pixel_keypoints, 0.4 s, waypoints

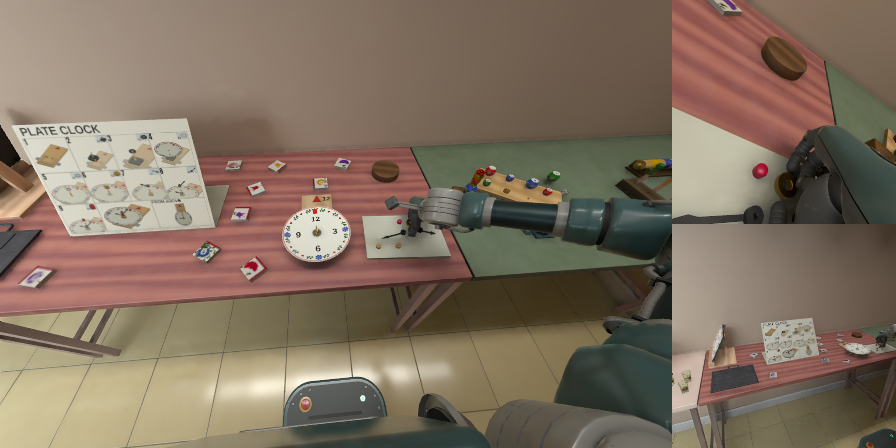R 225 3 684, -1 61 79, 18 -78 60, 20, tips 17 22 106, 17 71 107, 6 44 74, -10 40 66, -21 39 59. Base. Head -5 52. Camera 546, 0 -62 -79

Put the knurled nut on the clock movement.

R584459502572507506572494498t501505500i501496501m500500500r500500499l500501500 B500500500
